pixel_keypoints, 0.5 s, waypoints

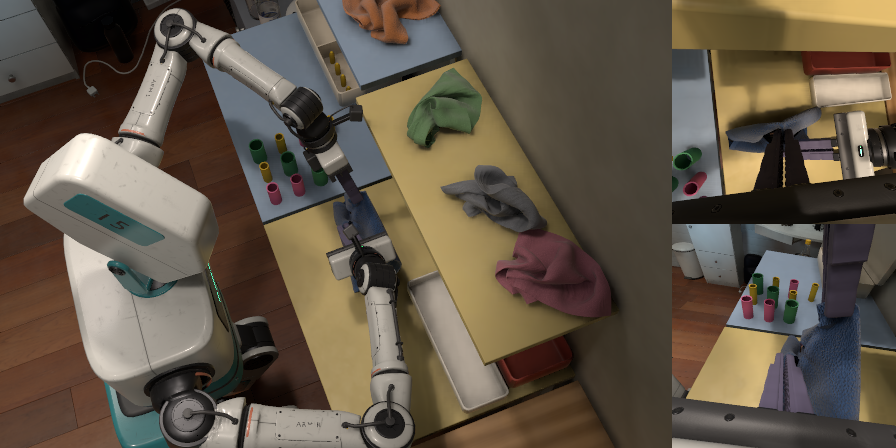R 19 15 1599, -22 -35 91, 93 -35 10, 4. L 39 -61 1520, 39 59 71, 32 63 -71, 4. Base. Camera 1515, -9 -47 -88

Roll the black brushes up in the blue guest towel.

R521540497501511496514504497 L493397495517459497514450494 B500500500
